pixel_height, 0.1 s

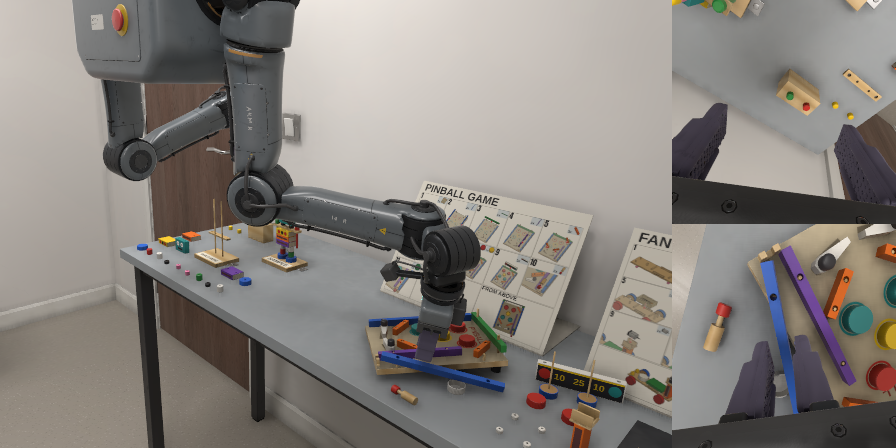R 171 463 829, -7 96 28, 24 -25 94, 21. L -225 284 1528, 11 97 20, -94 4 33, 94. Base. Camera 536, 1 28 96, 100 -3 0

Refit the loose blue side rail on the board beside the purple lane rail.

R424347073500501500500 L254166251
